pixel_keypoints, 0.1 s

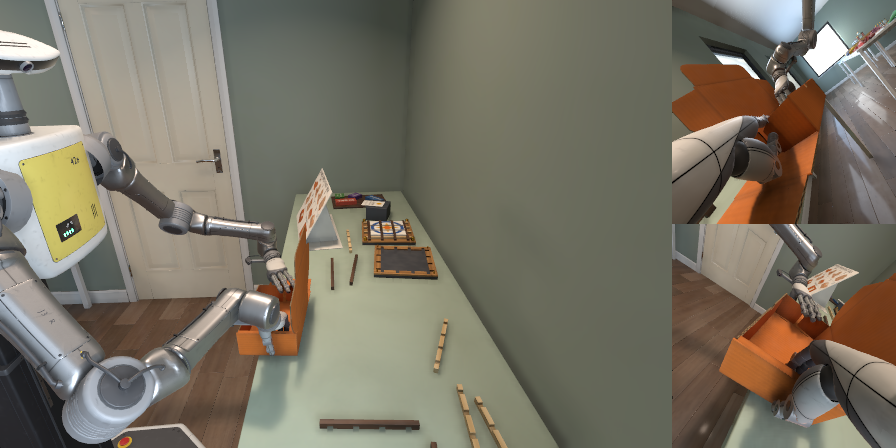R -176 346 1039, 2 92 38, 10 -38 92, 31, tips 16 38 134, 25 84 136, 6 86 135, -11 85 131. L -197 262 1323, 27 96 -9, -30 17 94, 55, tips 29 -90 95, 25 -156 103, 4 -166 110, -20 -161 100. Base. Camera 1524, -2 -92 -39

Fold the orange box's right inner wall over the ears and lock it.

R433629500435690504439675496t501510496i500493499m500497500r500498500 L436561500443609498445610505t500500501i502502502m500500500r499502503 B500500500
